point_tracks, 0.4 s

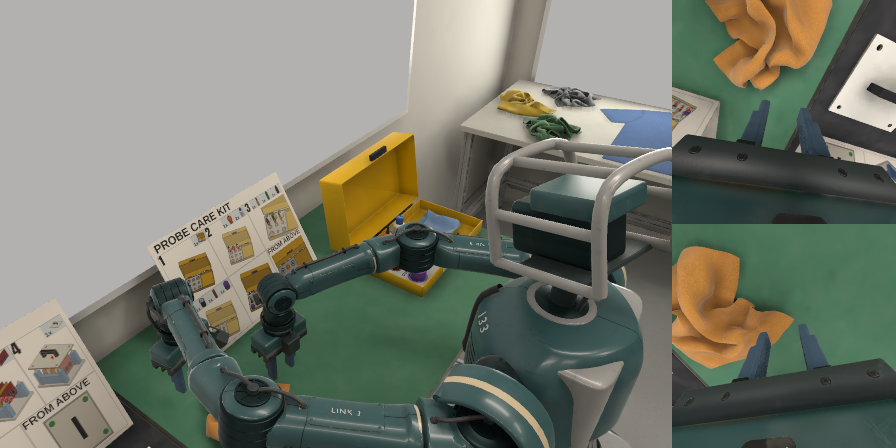R -116 302 1138, -2 82 57, 69 -41 60, 37. L -289 301 1056, -1 83 56, -48 49 -73, 36. Base. Camera 1753, 0 -83 -56
0: (277.7, 325.3, 1.069)
1: (270.0, 373.6, 1.120)
2: (290.2, 358.3, 1.155)
10: (178.4, 333.3, 0.988)
11: (177.9, 387.0, 1.035)
12: (197.3, 367.0, 1.076)
base: (0.000, 0.000, 0.000)

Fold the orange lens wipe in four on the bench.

0: (279.4, 332.2, 1.079)
1: (271.7, 379.7, 1.131)
2: (291.7, 364.3, 1.165)
10: (178.3, 333.4, 0.988)
11: (177.8, 387.1, 1.035)
12: (197.2, 367.0, 1.076)
